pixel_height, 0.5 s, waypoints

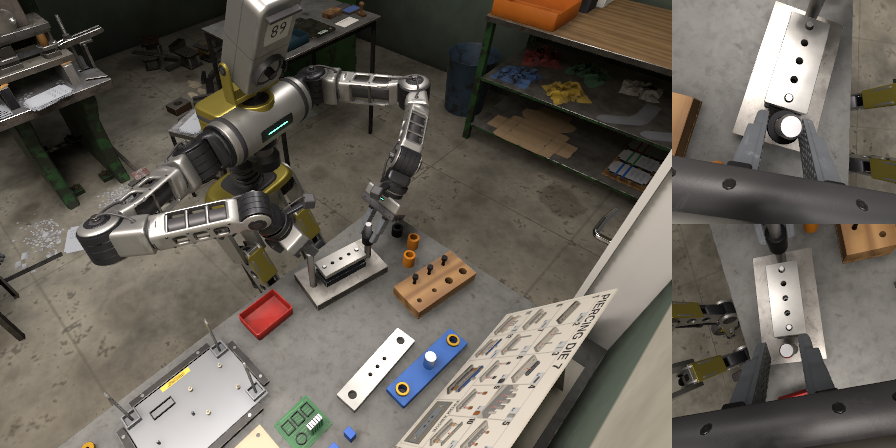R -89 754 645, 40 87 31, 61 0 -79, 29. L 58 821 740, -42 85 -32, -61 0 79, 31. Base. Camera 935, -2 73 69, 100 3 0

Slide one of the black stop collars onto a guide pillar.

R307245181500500500500 L367246061500500500489 B500500500
